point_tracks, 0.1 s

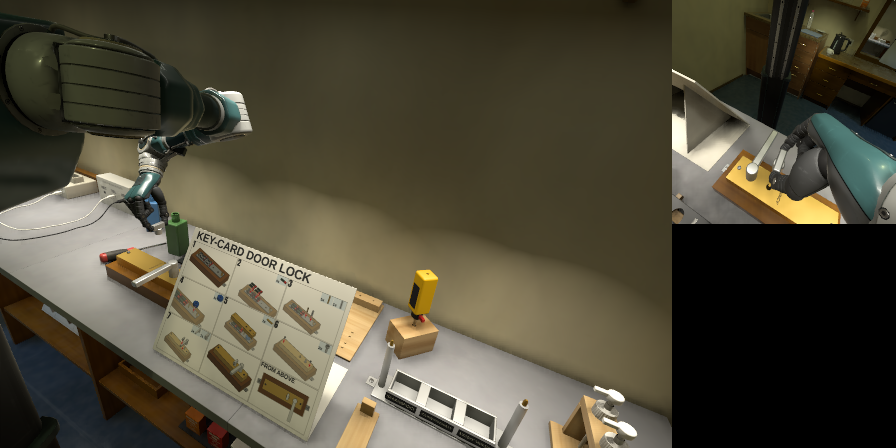R -480 0 867, 25 93 26, -32 33 -89, 19, tips 15 24 124, 15 69 125, 6 45 62, -10 43 56, -22 42 50. Base. Camera 637, 11 -90 -42
0: (137.8, 179.6, 0.836)
1: (161.7, 220.6, 0.884)
2: (150.1, 225.4, 0.850)
3: (0.015, 0.024, 0.124)
4: (0.015, 0.069, 0.125)
5: (0.006, 0.045, 0.062)
6: (-0.010, 0.043, 0.056)
7: (-0.022, 0.042, 0.050)
base: (0.000, 0.000, 0.000)

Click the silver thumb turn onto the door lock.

0: (140.5, 197.0, 0.861)
1: (161.2, 237.4, 0.898)
2: (154.0, 240.4, 0.878)
3: (0.016, 0.041, 0.120)
4: (0.017, 0.052, 0.121)
